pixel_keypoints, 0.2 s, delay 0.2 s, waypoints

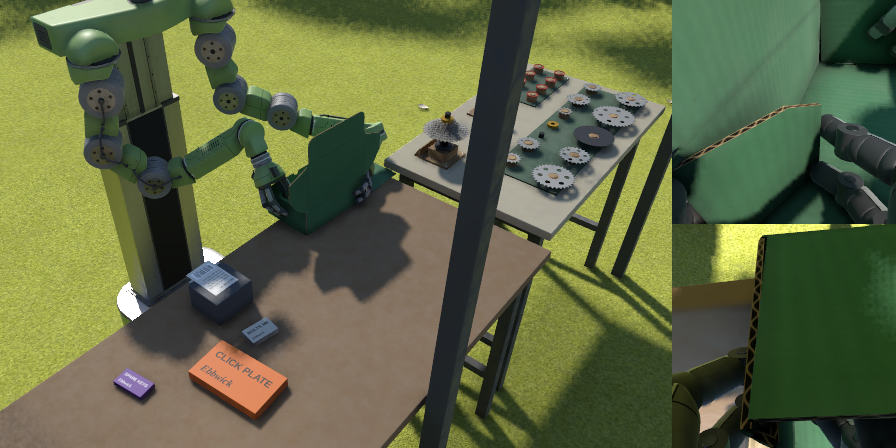R -151 -40 1917, 41 89 18, 71 -44 55, 2, tips 18 -11 145, 18 8 147, -18 10 149, -18 -9 150. L 39 -92 2003, -34 81 -48, -91 -15 38, 40, tips 19 28 146, 18 -28 147, -18 -28 146, -18 27 146. Base. Camera 2002, 1 -78 -63

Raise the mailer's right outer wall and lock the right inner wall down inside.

R435430497452485498455482495t500534477i500458469m500455468r500544467 L523414504504457505516460507t500496500i500509499m500500500r500492498 B500500500
